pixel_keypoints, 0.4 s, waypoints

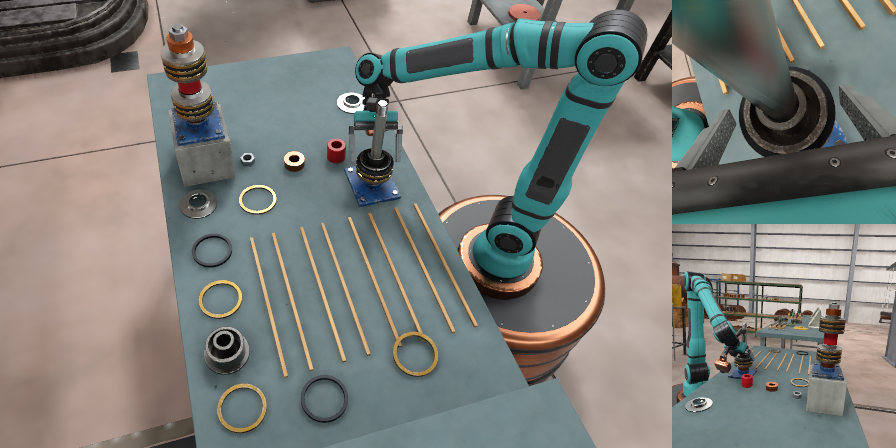R 104 -175 1427, 1 99 12, -100 2 -6, 109. Camera 1111, 4 -62 -79

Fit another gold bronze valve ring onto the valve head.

R538324499563393499512393499
